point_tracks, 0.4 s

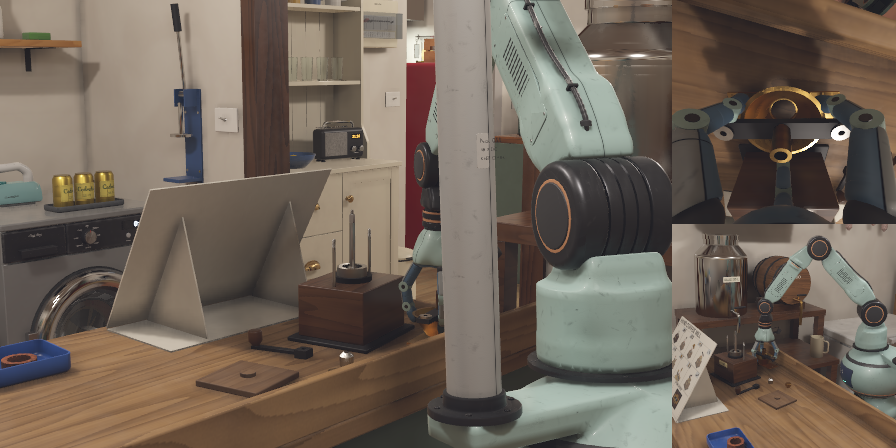R 170 153 1513, 1 98 17, -88 9 -47, 77, tips 0 -51 146, 39 21 146, -39 21 146. Base. Camera 457, -1 -99 -17
0: (439.7, 244.4, 1.492)
1: (462.9, 312.4, 1.536)
2: (414.0, 320.6, 1.490)
3: (0.000, -0.051, 0.146)
4: (0.039, 0.021, 0.146)
5: (-0.039, 0.021, 0.146)
base: (0.000, 0.000, 0.000)

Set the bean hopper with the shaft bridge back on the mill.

0: (423.6, 203.9, 1.496)
1: (443.5, 273.4, 1.536)
2: (401.9, 279.2, 1.497)
3: (0.000, -0.045, 0.146)
4: (0.026, 0.015, 0.144)
5: (-0.028, 0.017, 0.144)
